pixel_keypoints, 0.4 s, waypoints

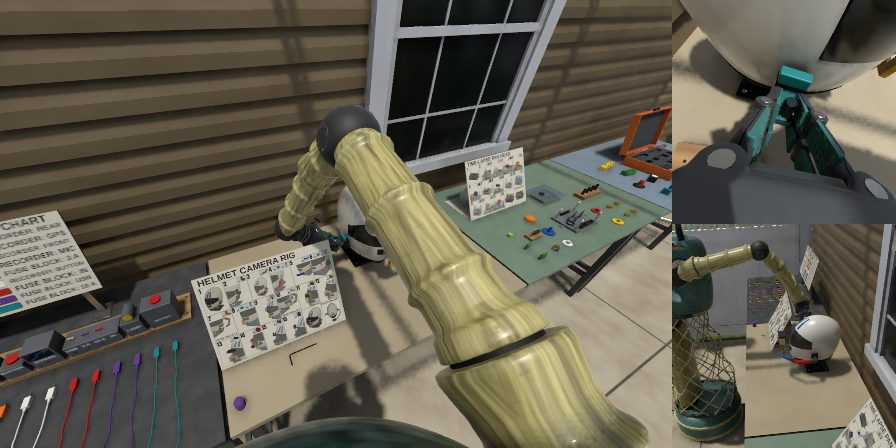R -4 77 1038, 70 28 66, 42 58 -70, 17. Base. Head -15 40. Camera 1686, 0 -77 -64

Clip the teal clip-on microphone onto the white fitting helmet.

R475517501497526496499531507 B500500500
